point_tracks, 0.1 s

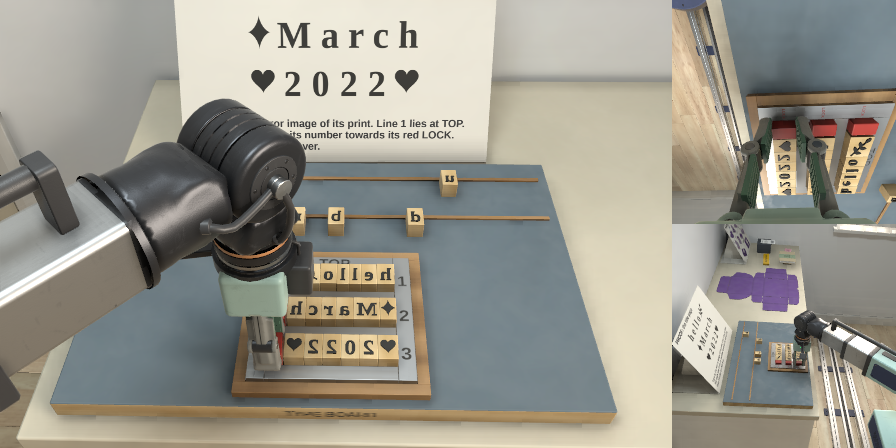R -66 113 622, 1 70 72, 2 -72 70, 27. Camera 584, -1 -70 -72
0: (255.3, 257.9, 0.537)
1: (265.3, 360.2, 0.606)
2: (269.9, 319.4, 0.639)

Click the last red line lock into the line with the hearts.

0: (256.1, 263.3, 0.542)
1: (266.4, 360.1, 0.614)
2: (270.1, 327.2, 0.641)
